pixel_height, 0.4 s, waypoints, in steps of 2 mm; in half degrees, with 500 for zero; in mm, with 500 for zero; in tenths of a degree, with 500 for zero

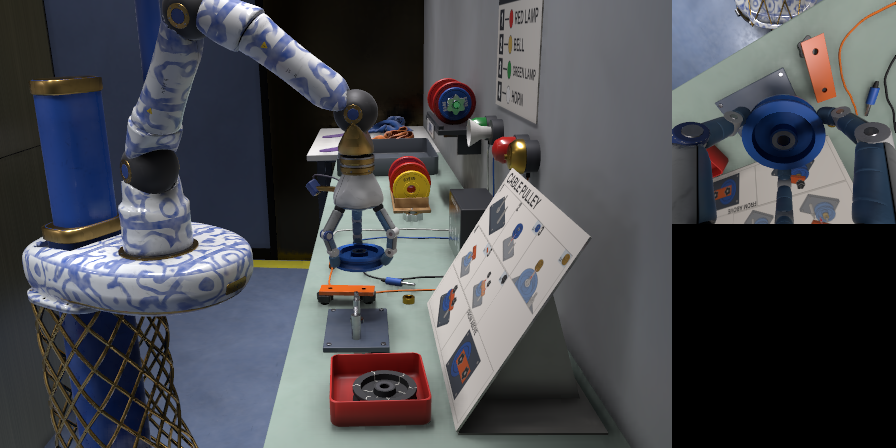R 30 367 1092, 0 100 0, 85 -1 52, 83, tips 0 -50 147, 43 25 146, -42 25 146. Base. Camera 1345, -1 27 96, 100 3 0

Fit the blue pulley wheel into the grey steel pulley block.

R356277472500508500485t500517498i477487495m522488495 B500500500
